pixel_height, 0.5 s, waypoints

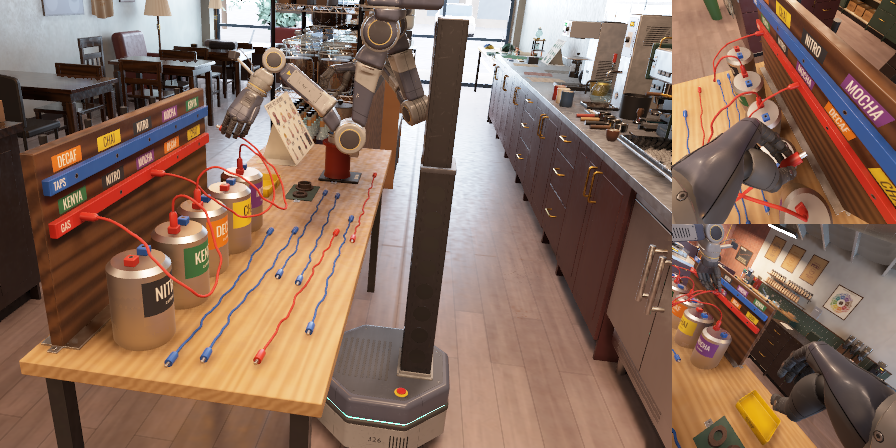R -6 336 2132, -41 88 -24, -84 -47 -28, 26, tips 15 26 124, 21 67 125, 4 67 125, -12 68 121, -28 70 109. L -296 376 1630, -42 79 44, 27 -35 89, 11, tips 16 -32 125, 21 -59 127, 3 -58 126, -13 -52 123, -28 -52 109. Base. Camera 734, 2 37 93, 100 -4 0

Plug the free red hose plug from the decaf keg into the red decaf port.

R329091397500500500499t500500500i500500500m500500500r500500500l501499500 L203151292503492482489t503466486i499521492m501510496r500502499l500500500 B500500500
